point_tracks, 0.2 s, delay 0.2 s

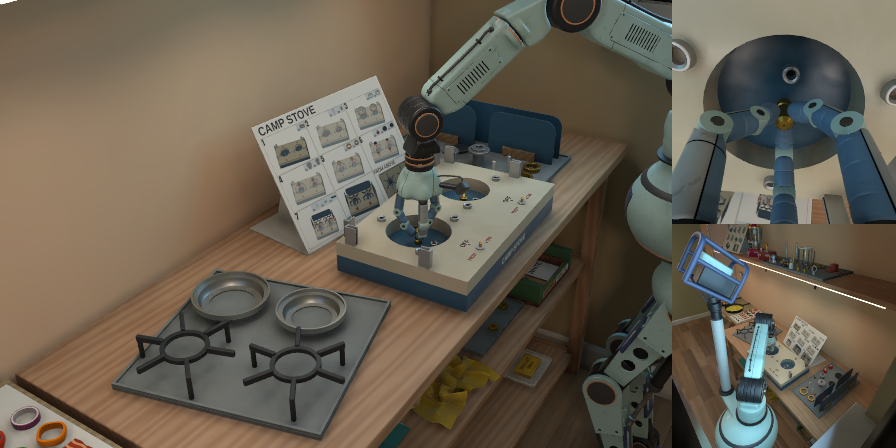R 173 14 1622, 4 87 49, -81 32 -50, 10, tips 0 -13 146, 11 6 146, -11 7 146. Base. Camera 1714, -4 -87 -49
0: (418.3, 178.2, 1.563)
1: (422.9, 227.3, 1.629)
2: (412.2, 231.9, 1.614)
3: (0.000, -0.013, 0.146)
4: (0.011, 0.006, 0.146)
5: (-0.011, 0.007, 0.146)
base: (0.000, 0.000, 0.000)

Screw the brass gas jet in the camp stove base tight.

0: (418.0, 177.6, 1.563)
1: (422.0, 229.4, 1.620)
2: (412.5, 228.8, 1.624)
3: (0.000, 0.002, 0.137)
4: (-0.010, -0.005, 0.132)
5: (0.008, -0.005, 0.132)
